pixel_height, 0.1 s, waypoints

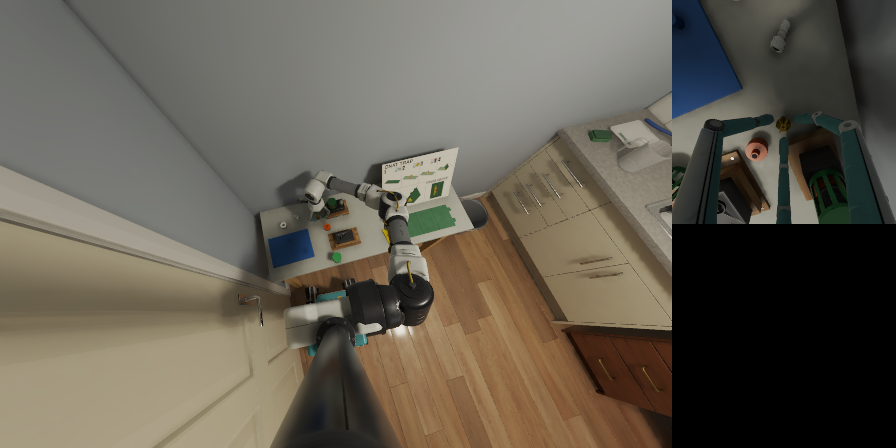R -103 1174 499, 0 100 0, 58 0 81, 37, tips 0 -25 200, 22 13 200, -21 12 199. Camera 1211, 0 93 36, 100 0 0

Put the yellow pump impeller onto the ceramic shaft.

R317215037500500500493t500505500i495497499m504498500
